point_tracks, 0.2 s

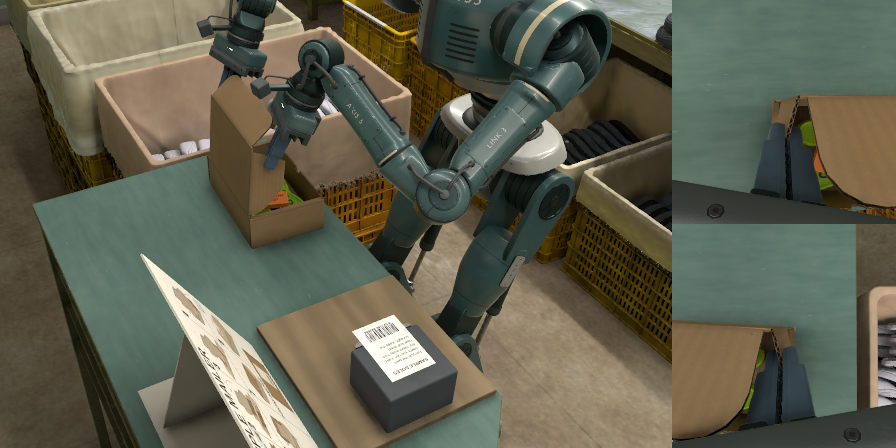R -221 -239 1539, -35 87 35, -67 -49 55, 1. L -115 -112 1387, -44 77 46, -25 -59 76, 1. Base. Camera 966, 2 -78 -62
0: (241.0, 42.7, 1.496)
1: (225.4, 103.2, 1.533)
2: (218.9, 98.7, 1.544)
10: (298.0, 102.2, 1.332)
11: (268.4, 156.3, 1.395)
12: (270.7, 162.9, 1.378)
base: (0.000, 0.000, 0.000)

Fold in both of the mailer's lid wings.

0: (249.7, 47.6, 1.497)
1: (228.2, 105.8, 1.533)
2: (223.5, 101.1, 1.546)
10: (300.2, 99.9, 1.345)
11: (269.3, 155.4, 1.401)
12: (273.3, 161.3, 1.387)
